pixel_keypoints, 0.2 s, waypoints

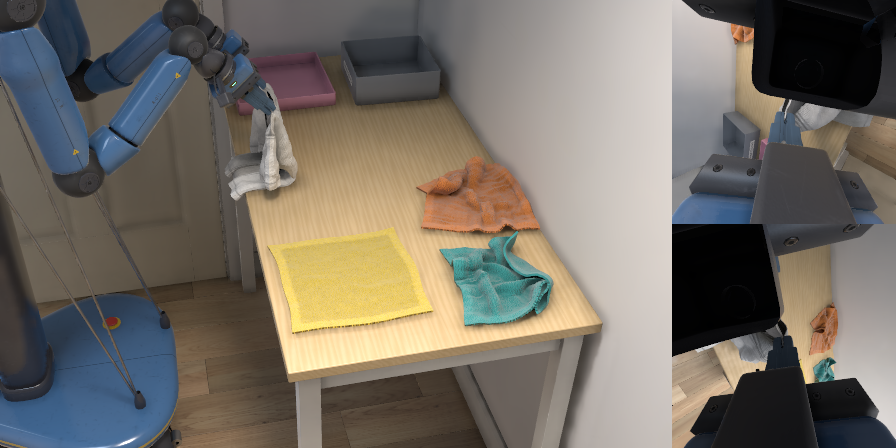R -143 -246 1826, 63 44 64, 72 -63 -28, 2. L -168 -303 1902, 68 58 45, -72 63 28, 3. Base. Camera 1093, 0 -80 -60

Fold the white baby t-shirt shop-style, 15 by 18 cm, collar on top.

R383277499419331499428317498 L375237499411299499420286498 B514501500
